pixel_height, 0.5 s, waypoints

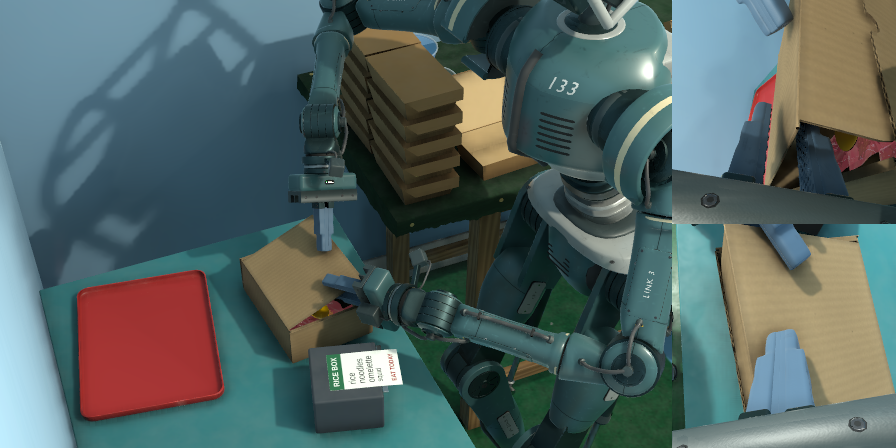R -70 1215 1412, -1 81 -59, -85 -31 -42, 0. L -54 1242 1334, -80 20 56, 30 95 9, 20. Base. Camera 1349, -3 64 77, 100 4 0

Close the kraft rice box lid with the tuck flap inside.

R323243133500500500500 L348289114500500500499 B500500500
